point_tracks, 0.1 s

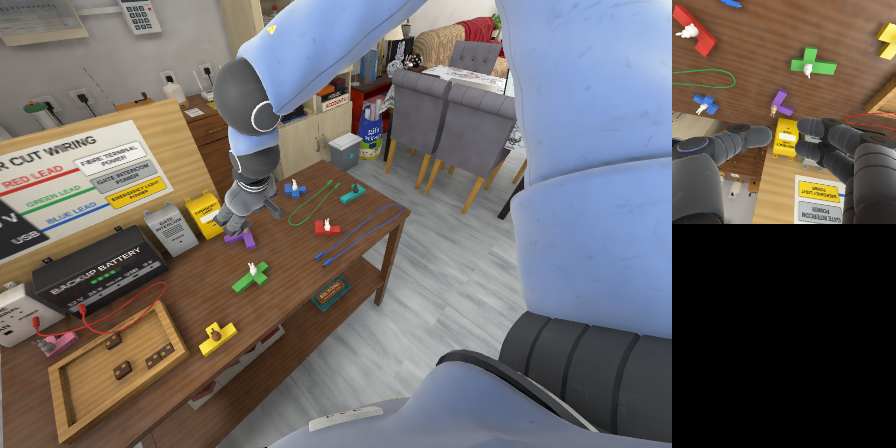R -221 -22 636, -35 34 87, -62 62 -49, 28, tips 0 -26 159, 15 24 160, -15 24 160. Base. Head -22 46. Camera 685, 0 -69 -72
0: (250.4, 193.1, 0.531)
1: (255.3, 208.6, 0.647)
2: (240.5, 219.9, 0.624)
3: (0.000, -0.026, 0.159)
4: (0.015, 0.024, 0.160)
5: (-0.015, 0.024, 0.160)
base: (0.000, 0.000, 0.000)
head: (-0.386, 0.802)

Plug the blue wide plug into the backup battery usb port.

0: (249.7, 193.2, 0.530)
1: (254.9, 208.7, 0.647)
2: (240.0, 220.1, 0.624)
3: (0.000, -0.026, 0.158)
5: (-0.015, 0.025, 0.160)
base: (0.002, -0.010, -0.010)
head: (-0.385, 0.802)
